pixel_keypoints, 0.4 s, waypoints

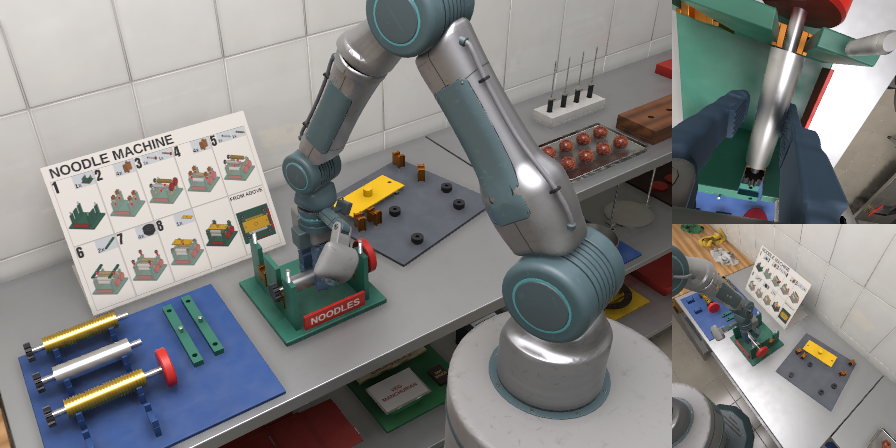R -25 107 1344, 6 82 57, 51 47 -72, 42. Base. Camera 928, -5 -82 -57

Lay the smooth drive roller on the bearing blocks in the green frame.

R475468468471536472489564468 B500500500
